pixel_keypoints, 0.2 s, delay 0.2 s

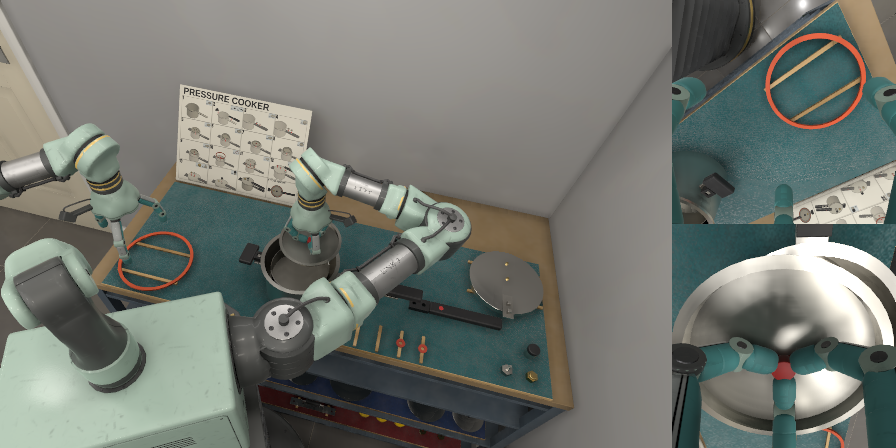R -62 46 1001, -6 63 77, -70 52 -49, 11, tips 0 -14 131, 11 7 132, -12 7 131. L -461 18 924, -7 64 76, -94 -29 16, 130, tips 0 73 147, 63 -36 147, -63 -37 147. Base. Camera 976, 7 -64 -76

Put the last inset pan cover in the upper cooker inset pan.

R465510525470548524459562521t500521482i473483470m527485470 L278455500266495501326526500i500500500m500500500 B500500500
